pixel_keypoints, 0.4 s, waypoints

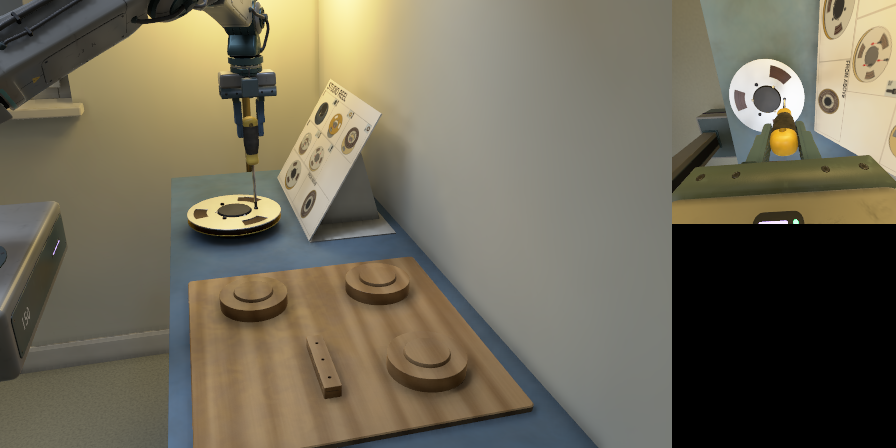R -179 -195 1217, 1 92 40, 96 -12 26, 31. Base. Camera 1320, 0 -92 -40

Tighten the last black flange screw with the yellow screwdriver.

R411275503407360517422364489
